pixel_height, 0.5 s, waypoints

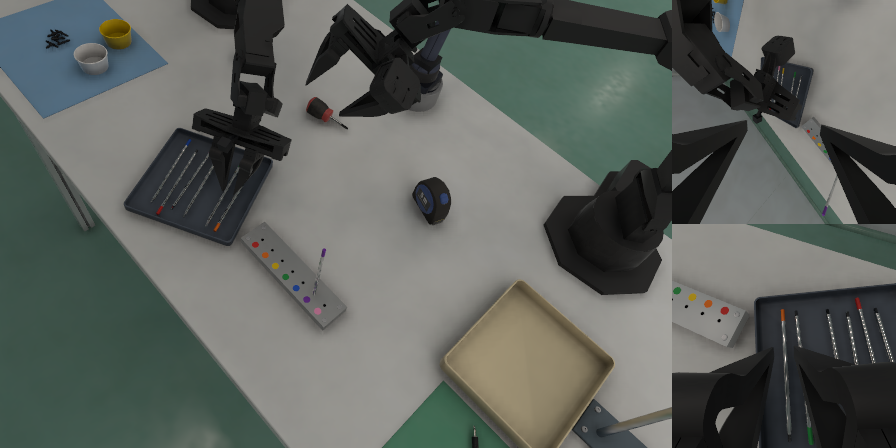R -83 661 479, -15 88 -45, -94 1 34, 18. L 56 479 513, -62 79 -1, 78 61 -16, 66. Camera 713, 11 84 53, 99 -14 0

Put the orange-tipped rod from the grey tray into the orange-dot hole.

R238183021502499500501 L328095235
